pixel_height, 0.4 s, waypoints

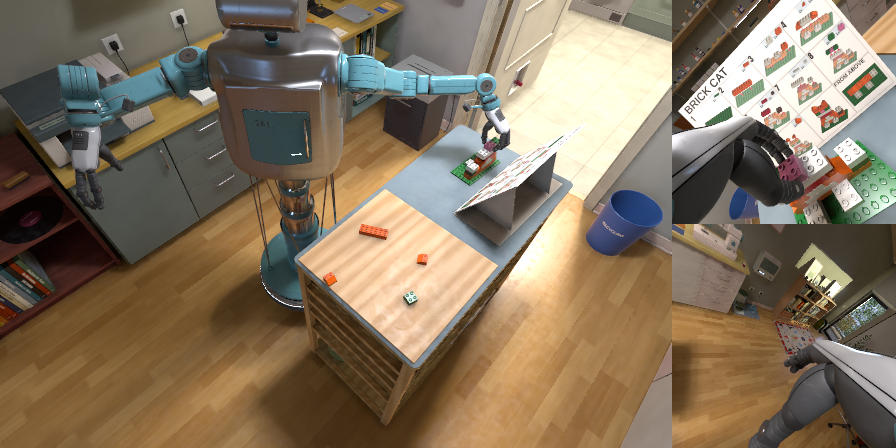R -528 657 615, 0 100 0, -8 0 -100, 96, tips 15 -12 123, 21 106 124, 4 106 125. L 566 977 1108, 0 100 0, -70 0 72, 34, tips 15 -20 124, 24 -69 126, 7 -70 125. Base. Camera 1099, -1 80 61, 100 1 0

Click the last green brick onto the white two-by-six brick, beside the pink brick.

R107184442 L485145159500503500519t501508500i500489499m500489501 B500500500
